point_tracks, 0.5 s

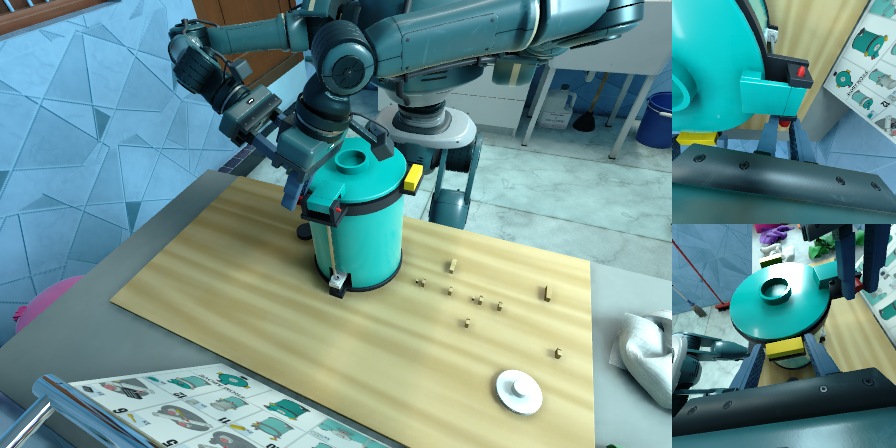R -73 -130 623, 77 62 15, -42 66 -62, 56. L -62 -40 520, -33 67 67, -43 52 -74, 17. Base. Camera 583, -9 -71 -70
0: (239.0, 104.7, 0.605)
1: (303.9, 138.9, 0.646)
2: (282.8, 162.0, 0.599)
10: (317.4, 126.9, 0.439)
11: (286.9, 201.7, 0.506)
12: (299.7, 190.1, 0.533)
base: (0.000, 0.000, 0.000)

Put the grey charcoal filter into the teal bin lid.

0: (233.5, 96.5, 0.598)
1: (300.3, 130.7, 0.641)
2: (276.6, 155.4, 0.590)
10: (319.0, 115.3, 0.429)
11: (286.3, 194.6, 0.493)
12: (302.0, 180.8, 0.526)
